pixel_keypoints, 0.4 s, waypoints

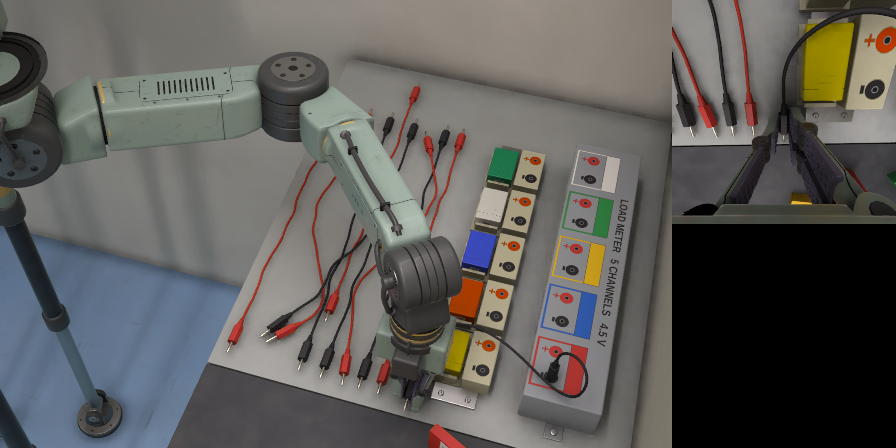R 95 210 1211, 1 64 77, 95 25 -21, 12. Base. Camera 1084, -1 -64 -77

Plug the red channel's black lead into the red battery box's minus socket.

R572680492556752492578760493 B500500500
